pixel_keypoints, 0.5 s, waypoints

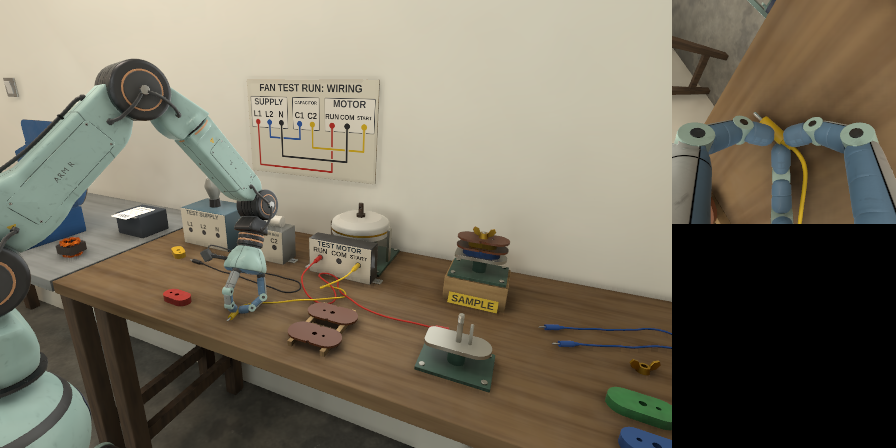R -223 198 877, -15 97 -20, 23 23 95, 11, tips 0 -19 132, 11 2 133, -10 2 133. Base. Camera 489, 1 -94 -34

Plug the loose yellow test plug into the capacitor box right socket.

R411553499398632504403632493t500504498i494501496m506499496 B500500500
